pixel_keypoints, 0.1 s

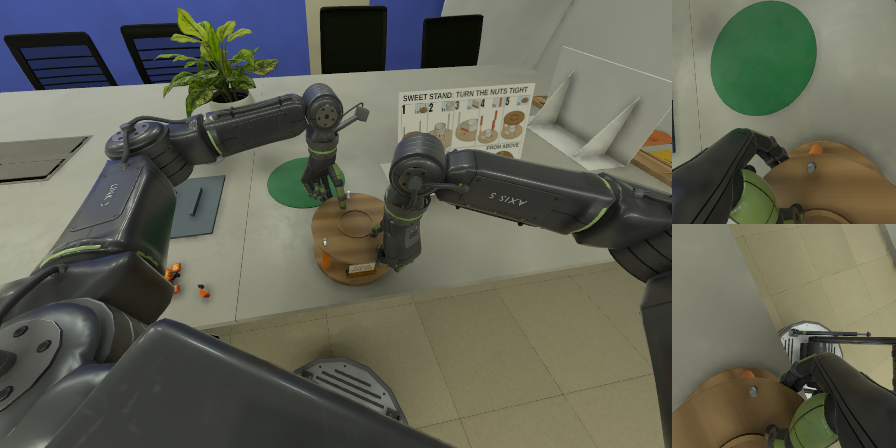R 96 44 479, -37 18 91, 48 88 2, 36, tips 15 21 125, 23 72 125, 6 73 125, -10 40 63, -22 40 56. L 0 -51 557, 34 89 29, 50 9 -86, 43, tips 15 -18 124, 24 -75 125, 6 -76 125, -10 -40 64, -22 -40 56. Base. Head 20 50. Camera 509, 0 -64 -77

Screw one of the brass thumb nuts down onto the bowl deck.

R592526477543520483555551482t500500500i500499500m500500500r500500502l500500502 L478393514501462520490463507t500499500i500500500m500500500r500500501l501500502 B500500500
